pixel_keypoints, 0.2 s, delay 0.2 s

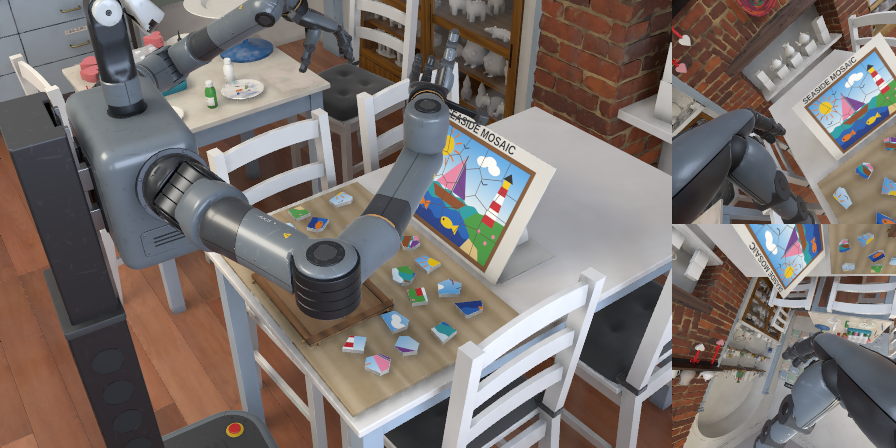R 199 -317 1390, 25 -94 24, -13 21 97, 96, tips 17 -13 122, 29 106 123, 6 107 125, -18 107 121. L -23 -379 1764, 6 80 59, -88 32 -35, 96, tips 17 13 122, 29 -106 123, 6 -107 125, -18 -107 121. Base. Camera 1903, -6 -80 -59

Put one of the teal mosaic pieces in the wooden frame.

R609404514683395523650380516t500500500m500500500r500500500 L486181500 B500500500
